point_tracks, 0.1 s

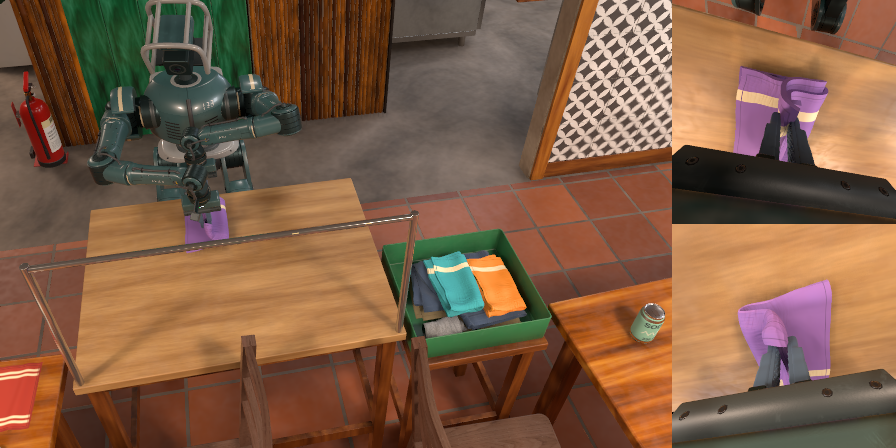R -407 -3 1970, -2 62 78, -98 16 -15, 11. L -433 -95 2065, 6 80 60, 98 -17 12, 10. Base. Camera 2242, 1 -72 -69
0: (199.1, 196.8, 1.877)
1: (209.9, 221.2, 1.973)
2: (200.0, 222.7, 1.968)
10: (195.9, 162.6, 1.993)
11: (207.7, 193.2, 2.066)
12: (198.5, 194.7, 2.063)
base: (0.000, 0.000, 0.000)

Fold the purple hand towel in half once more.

0: (189.7, 201.0, 1.879)
1: (203.7, 224.3, 1.975)
2: (195.4, 226.2, 1.973)
10: (187.4, 166.2, 1.995)
11: (201.8, 196.0, 2.068)
12: (194.1, 197.8, 2.067)
